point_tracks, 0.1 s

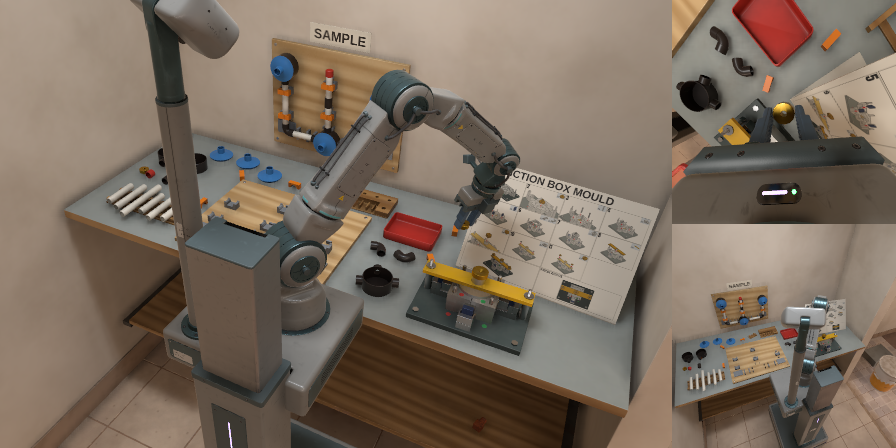R 336 -5 1512, -22 68 70, 86 -20 46, 32. Base. Camera 1868, 4 -81 -58
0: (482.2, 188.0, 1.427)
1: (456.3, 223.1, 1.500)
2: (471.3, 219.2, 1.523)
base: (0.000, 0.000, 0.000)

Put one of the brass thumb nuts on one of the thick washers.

0: (500.9, 198.5, 1.380)
1: (475.2, 234.5, 1.453)
2: (486.5, 230.1, 1.475)
